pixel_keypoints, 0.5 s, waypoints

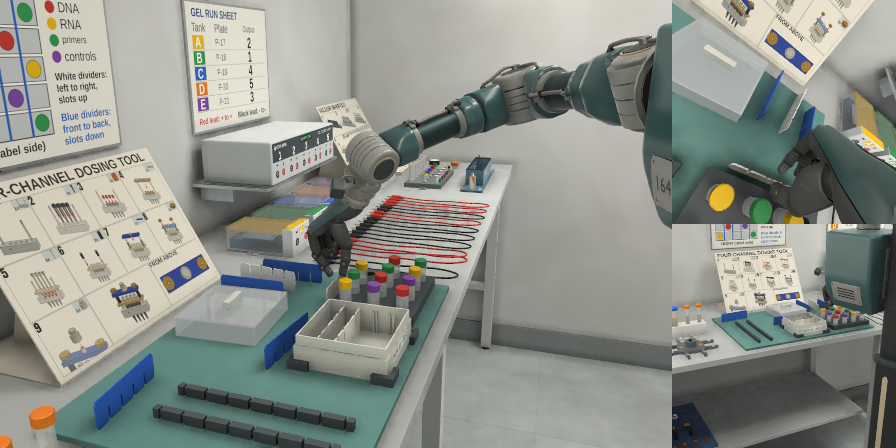R -1 83 1058, 18 95 24, -86 4 50, 4, tips 15 33 124, 16 61 125, 7 44 74, -10 40 66, -21 39 59. Camera 439, -2 -96 -28

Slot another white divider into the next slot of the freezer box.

R486481502506574501492573504t500501500i501499500m500501500r500500500l500500500
